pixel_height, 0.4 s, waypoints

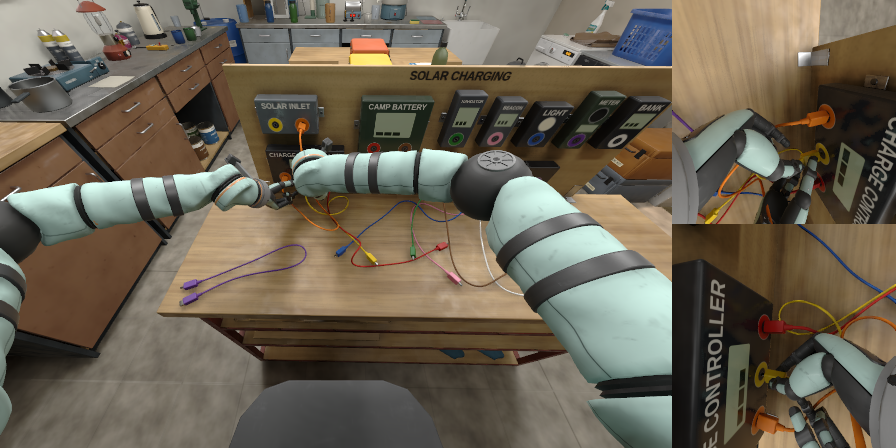R -79 408 498, -52 34 78, 50 86 -4, 1, tips 13 30 104, 13 48 106, 6 38 52. L -113 405 467, 71 13 70, 18 -98 0, 13, tips 13 -21 105, 13 -57 106, 5 -36 62. Base. Head 0 42. Camera 505, 0 76 65, 100 0 0

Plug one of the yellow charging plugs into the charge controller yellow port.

R307181097500500500499t504526488i506472485m500500500 L297188098500500500495t500496500i501507500m500500500 B500500500
